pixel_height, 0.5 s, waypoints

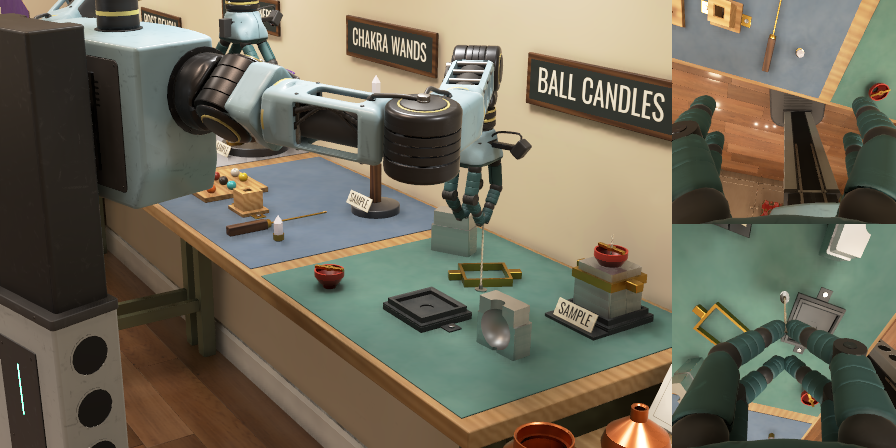R 204 480 1430, 1 100 0, -64 1 -77, 0, tips 19 -5 131, 19 9 132, -19 6 131, -19 -6 131. L -166 348 1759, 0 100 0, 73 0 -69, 112, tips 19 66 131, 19 -66 131, -19 -66 131, -19 66 131. Camera 643, 0 33 94, 100 1 0

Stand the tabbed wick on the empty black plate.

R418216156501499501500t500505498i500493497m500495498r500505498 L244085295500500500500
